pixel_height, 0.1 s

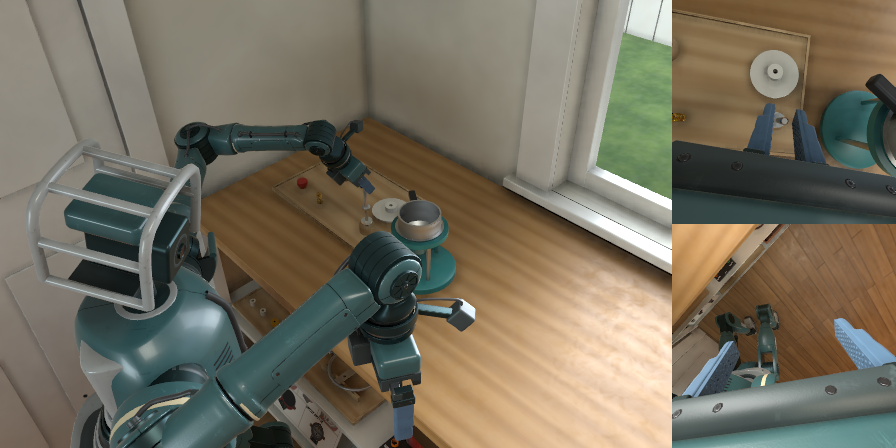R 17 687 516, 0 100 0, 21 0 -98, 110. L 2 931 1292, 44 85 29, 56 -1 -83, 22. Base. Camera 1079, -5 63 78, 100 7 0

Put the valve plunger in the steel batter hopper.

L364186144500500500500
